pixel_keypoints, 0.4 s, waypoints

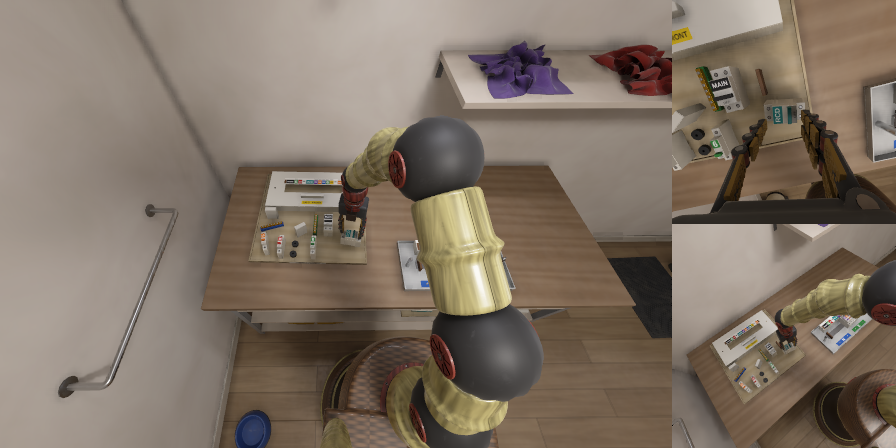R 57 23 967, 0 55 84, 98 18 -12, 56. Base. Camera 1759, 0 -54 -84

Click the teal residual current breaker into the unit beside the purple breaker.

R516487534505512530524516530 B500500500
